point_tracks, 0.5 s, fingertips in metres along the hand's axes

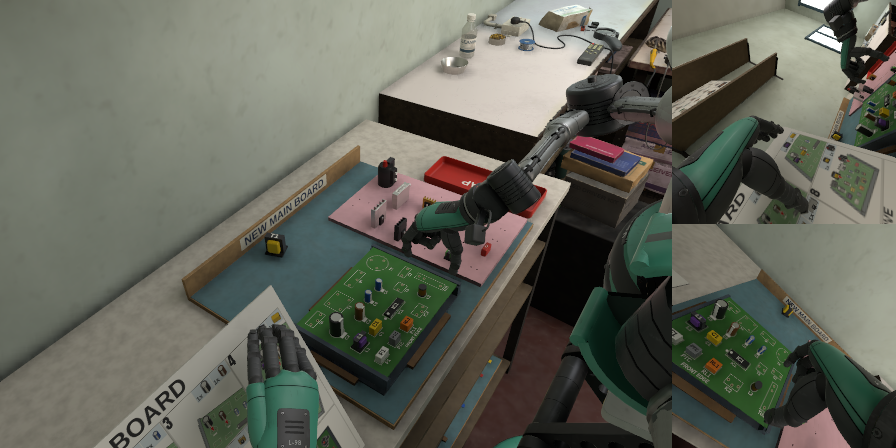R 168 64 936, 1 75 67, -86 -34 39, 49, tips 15 2 125, 15 88 125, 6 44 75, -10 40 66, -21 39 60. L -72 194 630, -37 2 93, -15 98 -8, 96, tips 15 12 123, 21 -106 124, 4 -106 125, -13 -107 122, -28 -104 102. Base. Camera 765, -3 -78 -63
0: (436.7, 207.2, 0.856)
1: (446.6, 265.5, 0.922)
2: (410.9, 251.6, 0.949)
3 thumb: (0.015, 0.002, 0.125)
4 index: (0.015, 0.088, 0.125)
5 middle: (0.006, 0.044, 0.075)
6 ring: (-0.010, 0.040, 0.066)
7 little: (-0.021, 0.039, 0.060)
10: (307.8, 415.6, 0.519)
11: (267.6, 432.0, 0.626)
12: (283.2, 335.1, 0.635)
13 thumb: (0.015, 0.012, 0.123)
14 index: (0.021, -0.106, 0.124)
15 middle: (0.004, -0.106, 0.125)
16 ring: (-0.013, -0.107, 0.122)
17 little: (-0.028, -0.104, 0.102)
base: (0.000, 0.000, 0.000)

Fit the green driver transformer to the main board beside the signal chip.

0: (458.1, 180.8, 0.929)
1: (458.9, 235.7, 0.998)
2: (438.3, 227.1, 1.017)
3 thumb: (0.015, 0.021, 0.125)
4 index: (0.015, 0.072, 0.125)
7 little: (-0.021, 0.039, 0.059)
10: (308.1, 415.1, 0.519)
11: (267.8, 431.6, 0.626)
12: (283.4, 334.8, 0.635)
